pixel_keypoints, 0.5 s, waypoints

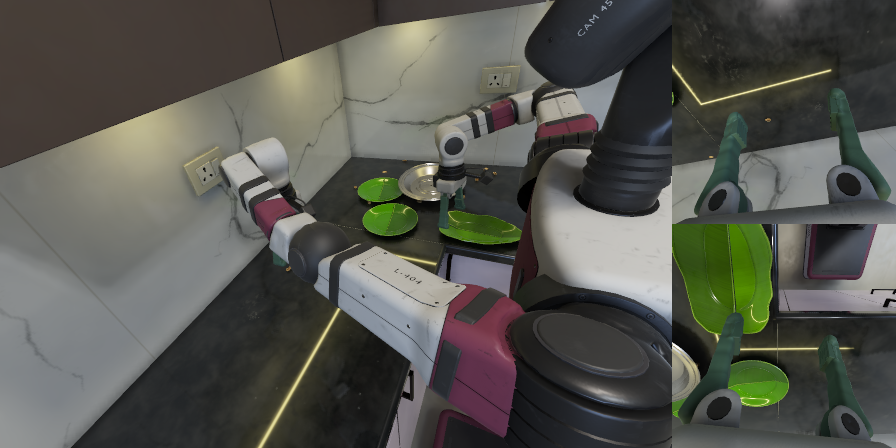R 327 -28 846, 21 83 52, -65 51 -56, 94. L -96 46 682, 15 80 58, -45 58 -68, 100. Camera 642, -15 -80 -58

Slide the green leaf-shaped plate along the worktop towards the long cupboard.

R617423567631478498614485572 L443462500
